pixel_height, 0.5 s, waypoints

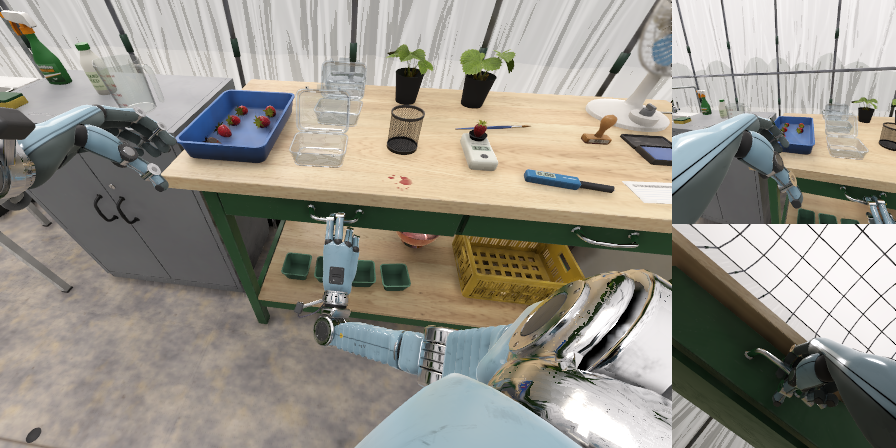R 5 541 503, 13 32 94, 3 -95 32, 29, tips 17 72 126, 26 119 128, 7 117 128, -9 63 70, -21 61 61. L -263 238 364, 57 78 24, 27 10 -96, 80, tips 16 -41 127, 25 -137 127, 6 -137 127, -11 -138 122, -28 -141 106. Camera 560, 0 72 70, 100 0 0

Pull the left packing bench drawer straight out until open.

R333264020482484481487t500493500i499488498m500493499r500500502l501500502 L184189259499522536500t500500500i500500500m500500500r500500500l500499500
